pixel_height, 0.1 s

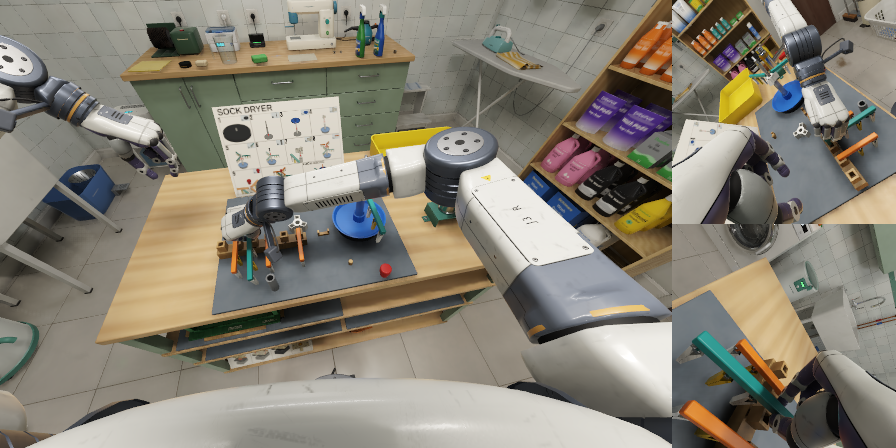R -235 492 349, -9 92 39, -98 -1 -21, 0, tips 15 36 124, 16 56 126, 6 44 69, -10 40 61, -21 40 55. L -381 313 396, 0 100 1, -98 0 -20, 14, tips 15 -26 124, 15 -68 126, 6 -43 74, -10 -40 66, -21 -39 59. Camera 595, 0 78 63, 100 0 0

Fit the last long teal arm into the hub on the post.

R247225146500510500500t504529486i507469483m500500497r500500498l500500498 L162171282500500500499t500500500i500500500m500500499r500500500l500500500
